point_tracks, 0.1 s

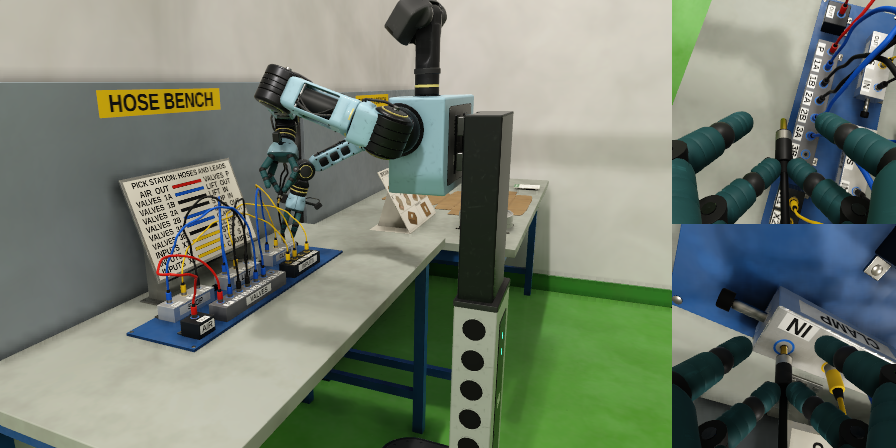R -167 23 1834, -27 94 22, 8 25 -97, 40, tips 19 -28 131, 19 28 131, -19 9 132, -19 -10 132. L -156 -105 1456, -7 96 -26, -98 -3 18, 40, tips 19 28 131, 19 -28 131, -19 -9 131, -19 10 131. Base. Camera 574, -2 -97 -25
0: (295.9, 196.9, 1.809)
1: (287.3, 227.3, 1.864)
2: (287.2, 231.8, 1.805)
3: (0.019, -0.028, 0.131)
4: (0.019, 0.028, 0.131)
5: (-0.019, 0.009, 0.132)
6: (-0.019, -0.010, 0.132)
10: (283.2, 145.0, 1.487)
11: (268.5, 184.9, 1.461)
12: (289.4, 185.2, 1.450)
13: (0.019, 0.028, 0.131)
14: (0.019, -0.028, 0.131)
15: (-0.019, -0.009, 0.131)
16: (-0.019, 0.010, 0.131)
base: (0.000, 0.000, 0.000)

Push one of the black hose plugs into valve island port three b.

0: (295.9, 197.2, 1.809)
1: (287.3, 227.6, 1.864)
2: (287.2, 232.0, 1.806)
5: (-0.019, -0.008, 0.124)
6: (-0.019, 0.007, 0.123)
10: (283.1, 145.0, 1.487)
11: (268.5, 184.9, 1.462)
12: (289.4, 185.1, 1.451)
13: (0.019, 0.029, 0.131)
15: (-0.019, 0.007, 0.123)
16: (-0.019, -0.007, 0.123)
